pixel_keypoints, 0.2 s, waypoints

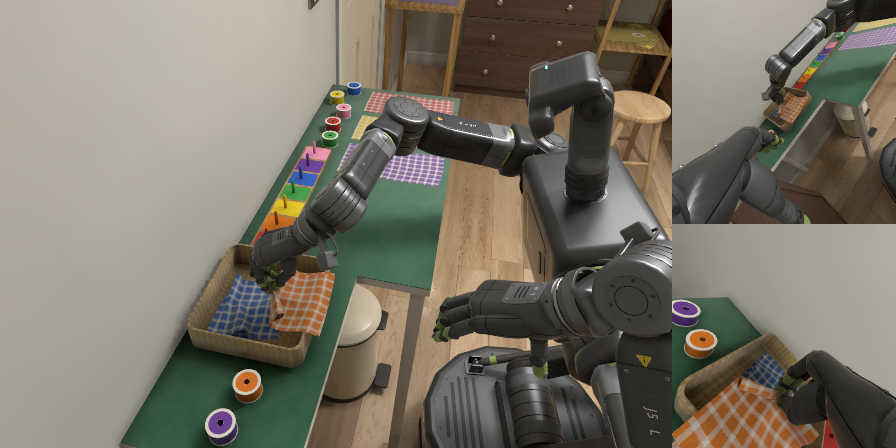R -116 116 903, -9 73 68, -100 -5 -8, 0, tips 15 45 122, 21 55 125, 5 52 124, -13 48 122, -28 50 109. L 196 150 603, 1 74 67, 81 39 -45, 96, tips 15 12 123, 21 -106 124, 4 -106 125, -13 -107 122, -28 -104 102. Base. Camera 1598, -1 -75 -67

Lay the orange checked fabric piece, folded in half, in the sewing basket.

R431528510435593509424593509t507536476i498475488m500490495r500500500l500500500 L678582500 B500500500
